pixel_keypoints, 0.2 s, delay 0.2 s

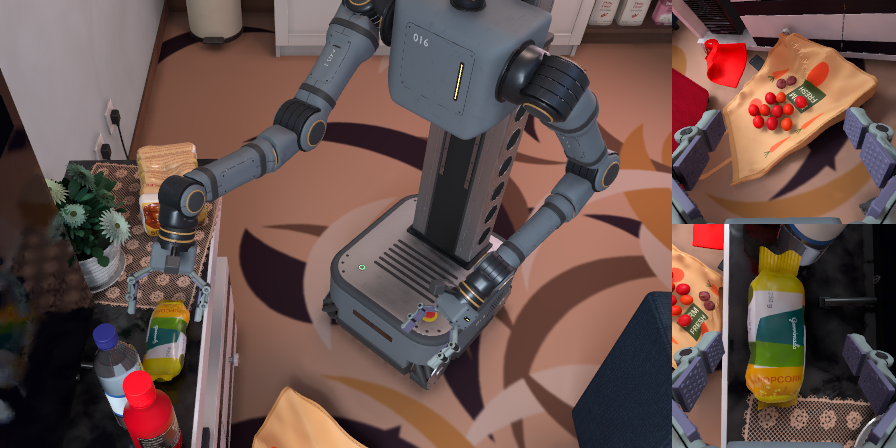R -315 170 1210, -19 96 21, -97 -15 -21, 106. L 170 261 1383, -68 72 13, -37 -50 79, 106. Camera 1682, 3 -68 -74

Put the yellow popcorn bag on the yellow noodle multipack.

R341575524366669523298658524 L619623500
